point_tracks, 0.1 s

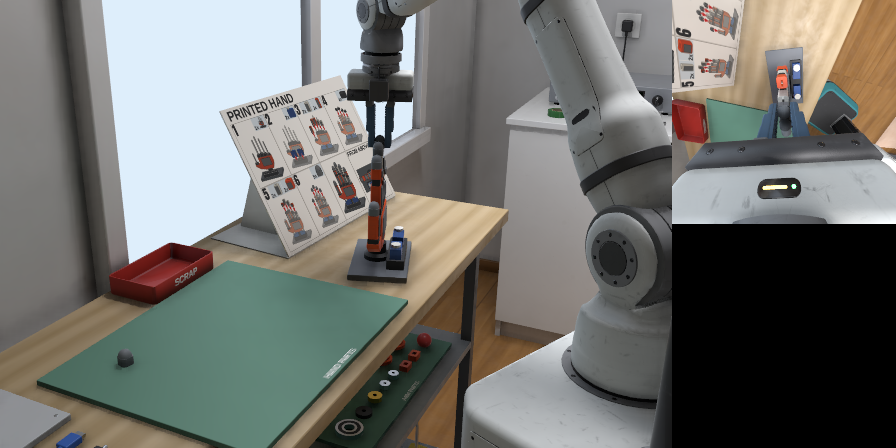R 77 -148 1405, 0 94 35, 99 5 -13, 18. Base. Camera 600, 0 -93 -36
0: (379.9, 70.7, 1.363)
1: (368.3, 138.7, 1.407)
2: (389.5, 139.3, 1.402)
base: (0.000, 0.000, 0.000)

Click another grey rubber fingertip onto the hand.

0: (379.3, 71.8, 1.363)
1: (372.6, 139.8, 1.407)
2: (383.9, 140.2, 1.404)
